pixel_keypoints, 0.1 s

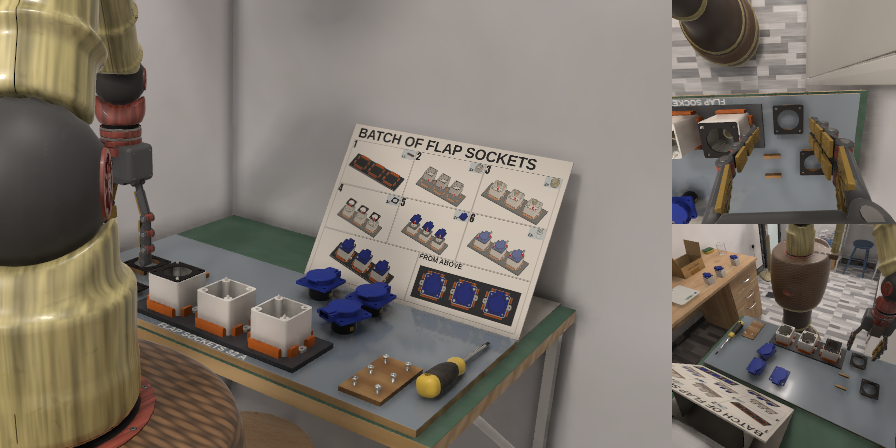R -344 41 1311, -4 95 31, -83 -21 52, 79. Camera 559, 5 -95 -31

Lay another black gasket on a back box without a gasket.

R284450507307565508267544507
